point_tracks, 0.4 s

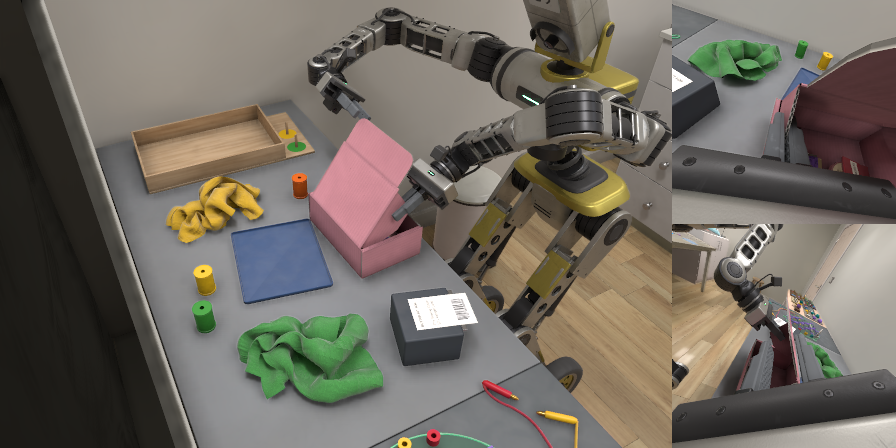R 54 -247 1302, 45 64 -62, -66 -24 -72, 28. L 127 -23 1205, -75 66 -5, -52 -56 65, 2. Base. Camera 897, -2 -77 -64
0: (335.1, 87.6, 1.377)
1: (365.5, 117.8, 1.320)
2: (352.1, 109.9, 1.285)
10: (438.2, 174.8, 1.211)
11: (392.3, 209.2, 1.212)
12: (398.6, 215.0, 1.198)
base: (0.000, 0.000, 0.000)

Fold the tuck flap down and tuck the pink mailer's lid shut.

0: (347.7, 102.0, 1.337)
1: (378.9, 130.8, 1.272)
2: (367.7, 124.8, 1.245)
10: (438.2, 175.0, 1.211)
11: (392.2, 209.2, 1.213)
12: (398.7, 215.2, 1.198)
